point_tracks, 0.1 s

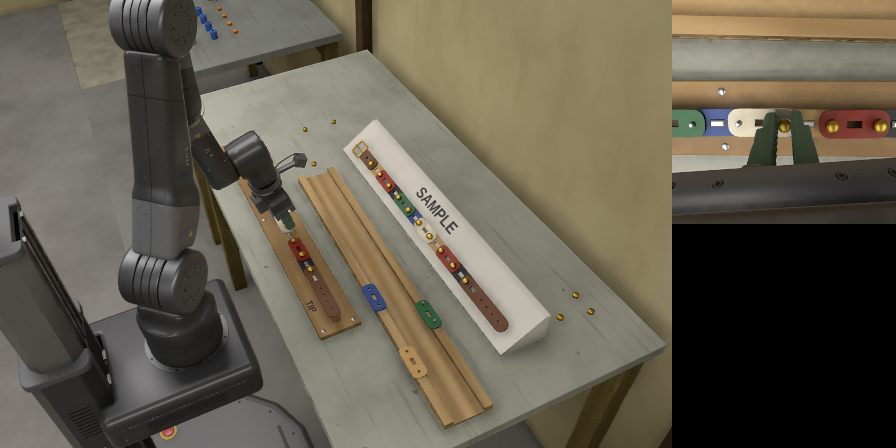R -110 -7 1397, 28 59 76, 49 59 -64, 12. Base. Camera 1020, -5 -71 -70
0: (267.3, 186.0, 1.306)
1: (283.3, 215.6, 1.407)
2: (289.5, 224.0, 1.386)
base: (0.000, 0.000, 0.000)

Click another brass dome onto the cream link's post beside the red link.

0: (268.1, 189.1, 1.310)
1: (285.0, 219.8, 1.408)
2: (288.9, 225.1, 1.395)
